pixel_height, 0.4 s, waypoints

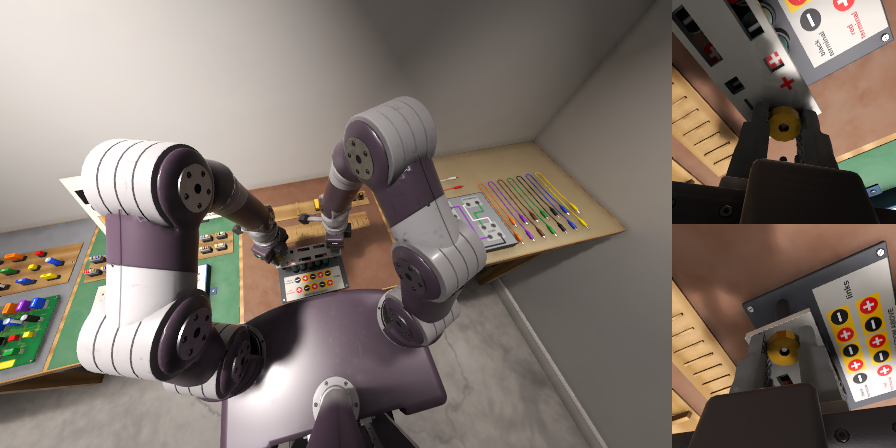R -2 654 321, 0 100 -1, 0 -1 -100, 25. L -181 655 280, 0 100 -1, -47 -1 -88, 25. Base. Camera 750, 0 85 52, 100 0 0

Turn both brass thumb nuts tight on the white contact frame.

R334244097500565500496 L278256096501564499496 B500500500
